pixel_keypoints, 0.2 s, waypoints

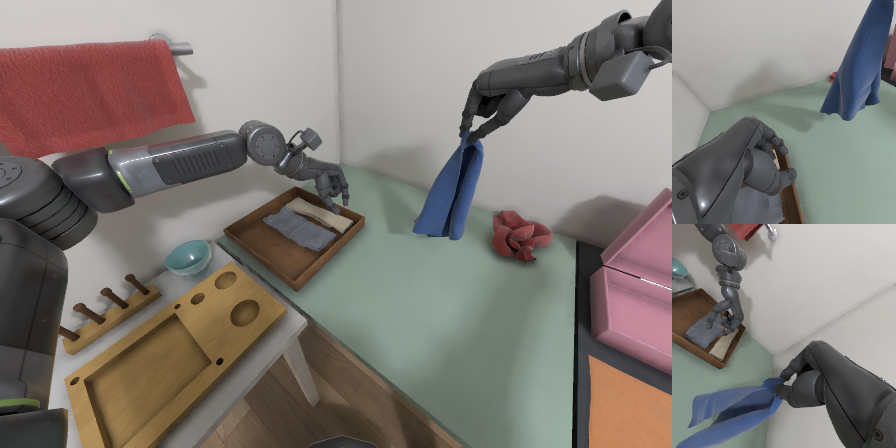R 233 -158 388, -2 42 91, -69 -66 30, 0, tips 15 40 125, 17 54 126, 7 45 62, -10 43 56, -22 42 51. L 11 -45 537, 39 82 42, -56 57 -60, 12, tips 15 -28 124, 15 -66 125, 6 -44 75, -10 -40 66, -22 -39 60. Base. Head 12 32. Camera 1262, -4 -75 -66

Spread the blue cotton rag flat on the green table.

R685251503637369502628359503t501513495i502486495m500500500r500500500l501500500 L484400497501477491509464501t500500500i500500500m500500499r500500500l500500500 B500500500
